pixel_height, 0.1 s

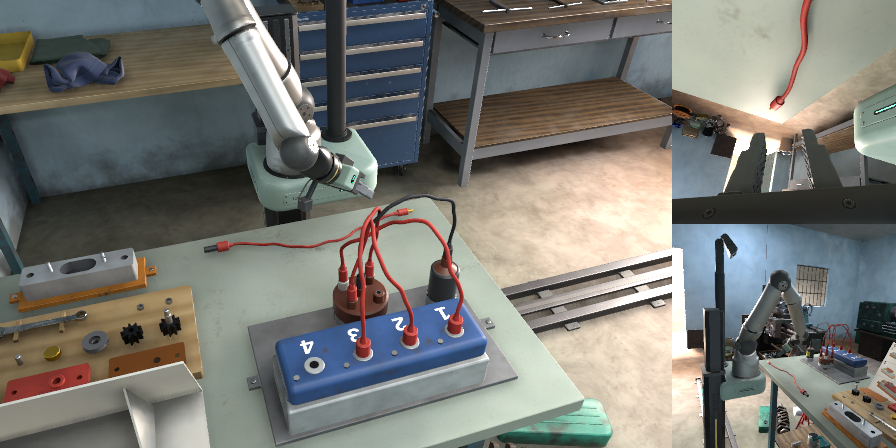R 54 705 1030, 58 70 40, -71 20 67, 31. Base. Camera 819, 0 61 79, 100 1 0

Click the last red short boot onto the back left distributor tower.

R376194090517517504500 B500500500
